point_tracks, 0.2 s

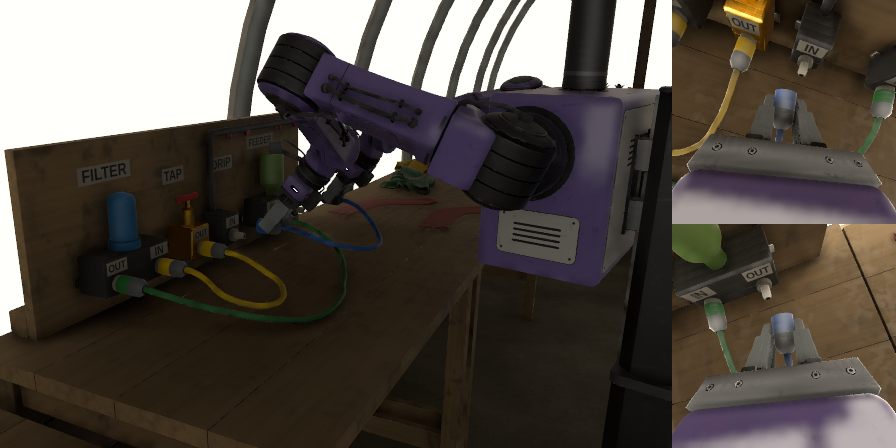R -7 -69 1460, -53 64 56, 57 -22 79, 29. L -131 -3 1212, -62 69 37, 29 -24 93, 28. Base. Camera 432, 1 -96 -26
0: (359.3, 160.0, 1.393)
1: (326.3, 196.4, 1.441)
2: (337.8, 192.9, 1.479)
10: (306.1, 179.0, 1.167)
11: (274.7, 218.9, 1.234)
12: (265.4, 224.6, 1.190)
base: (0.000, 0.000, 0.000)

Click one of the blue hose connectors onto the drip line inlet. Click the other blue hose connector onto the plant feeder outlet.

0: (348.0, 172.7, 1.415)
1: (314.7, 208.3, 1.454)
2: (322.0, 205.1, 1.488)
10: (292.6, 193.3, 1.190)
11: (263.1, 231.6, 1.255)
12: (257.8, 233.9, 1.237)
